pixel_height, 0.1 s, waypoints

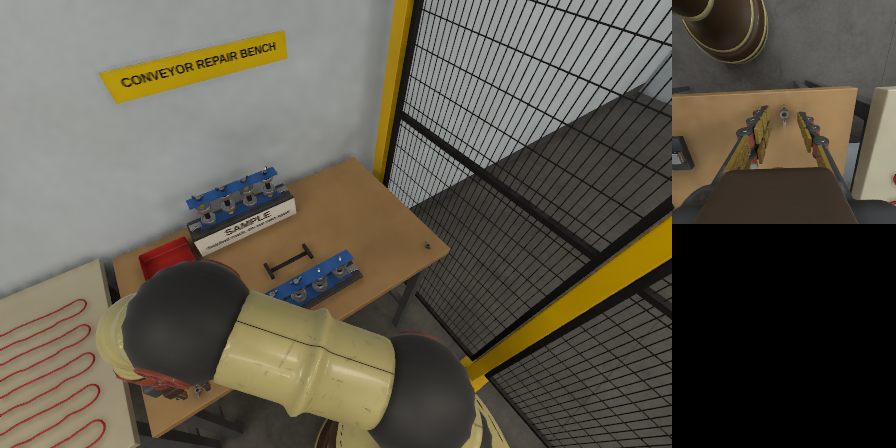R -366 892 162, 1 100 0, -84 1 -54, 44. Base. Camera 937, 0 78 62, 100 -1 0

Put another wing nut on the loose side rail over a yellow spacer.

R195388024500501501487 B500500500
